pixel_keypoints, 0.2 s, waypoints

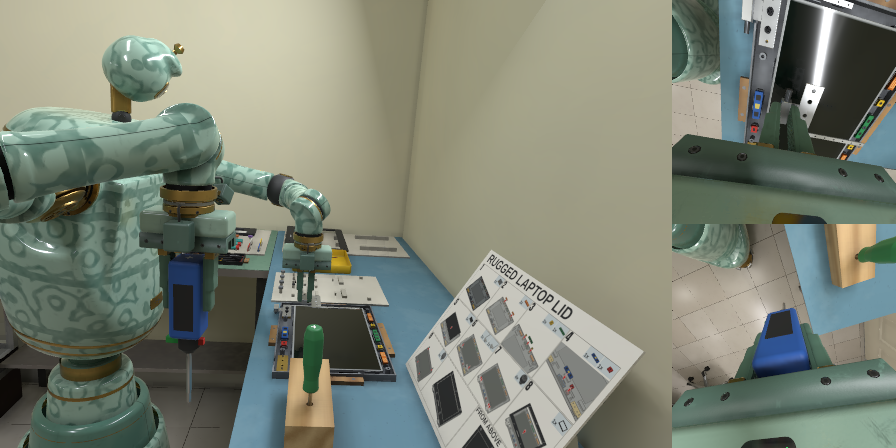R -197 101 606, -7 98 21, 100 8 -3, 42. L -74 169 1069, -7 97 22, 99 6 8, 11. Base. Camera 488, 7 -97 -21

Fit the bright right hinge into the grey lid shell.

R353478499334606499372612500 L463539452464616453455616454 B500500500
